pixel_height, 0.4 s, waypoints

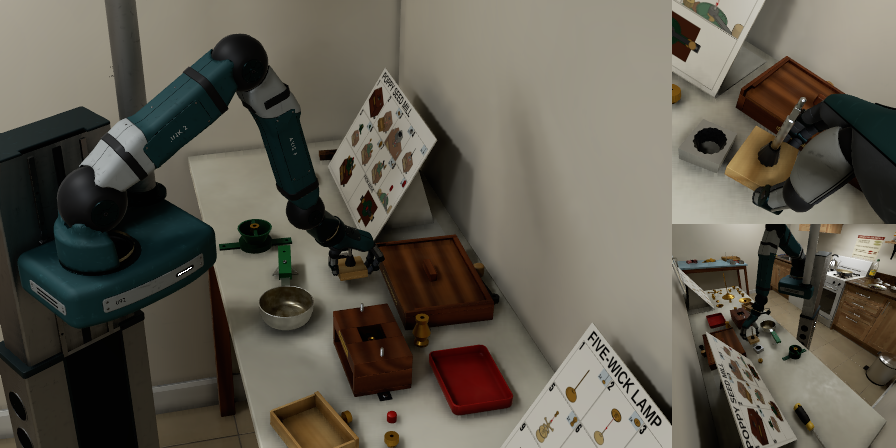R 27 1193 1823, -7 96 26, 97 0 25, 55, tips 15 12 125, 21 81 126, 4 82 125. Base. Camera 1245, 0 51 86, 100 1 0

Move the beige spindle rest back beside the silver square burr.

R353275036500501500485t501518498i500488499m500494499
